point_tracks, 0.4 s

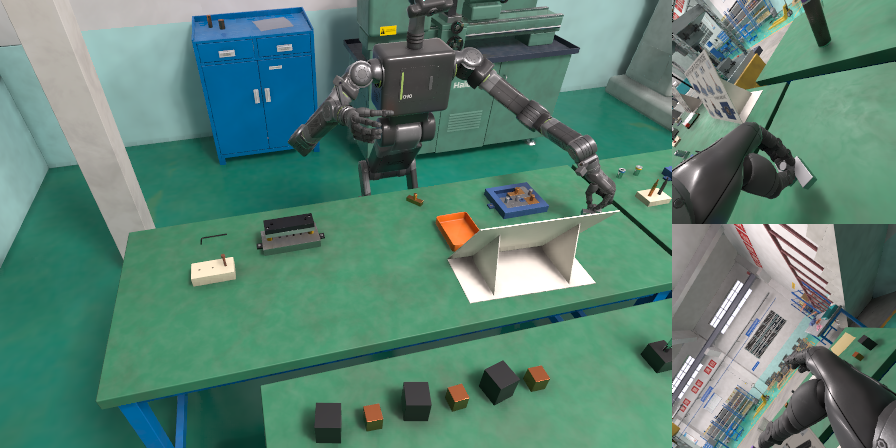R 136 -298 1270, 91 13 -38, -39 52 -76, 96, tips 15 -12 123, 21 106 124, 4 106 125, -13 107 122, -28 104 102. L 905 -63 1560, 1 76 65, -87 -32 39, 3, tips 15 -36 124, 24 -53 126, 5 -56 125, -10 -42 57, -21 -39 54. Base. Camera 1081, -2 -76 -65
0: (344.0, 117.4, 1.316)
1: (388.8, 112.1, 1.314)
2: (376.3, 126.0, 1.226)
3: (0.015, -0.012, 0.123)
4: (0.021, 0.106, 0.124)
5: (0.004, 0.106, 0.125)
6: (-0.013, 0.107, 0.122)
7: (-0.028, 0.104, 0.102)
10: (606.2, 176.9, 1.481)
11: (589.5, 204.2, 1.564)
12: (596.7, 206.1, 1.555)
13: (0.015, -0.036, 0.124)
14: (0.024, -0.053, 0.126)
15: (0.005, -0.056, 0.125)
16: (-0.010, -0.042, 0.057)
17: (-0.021, -0.039, 0.054)
base: (0.000, 0.000, 0.000)

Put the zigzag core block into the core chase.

0: (344.0, 117.5, 1.316)
1: (388.8, 112.2, 1.314)
2: (376.2, 126.2, 1.226)
10: (605.9, 175.3, 1.479)
11: (589.6, 202.7, 1.561)
12: (595.8, 204.5, 1.553)
13: (0.018, -0.056, 0.116)
14: (0.021, -0.042, 0.121)
15: (0.006, -0.046, 0.120)
16: (-0.011, -0.042, 0.056)
17: (-0.020, -0.039, 0.055)
